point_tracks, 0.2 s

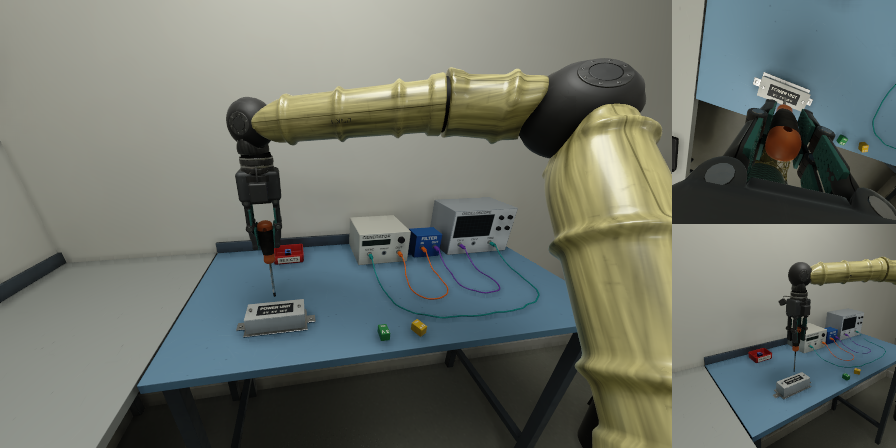R -154 28 529, 0 92 39, 98 -9 20, 31. Base. Camera 483, 0 -92 -39
0: (258.6, 182.1, 0.482)
1: (253.4, 236.7, 0.524)
2: (277.2, 234.5, 0.534)
base: (0.000, 0.000, 0.000)

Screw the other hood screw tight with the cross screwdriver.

0: (246.2, 182.7, 0.479)
1: (244.4, 239.1, 0.514)
2: (263.2, 234.1, 0.537)
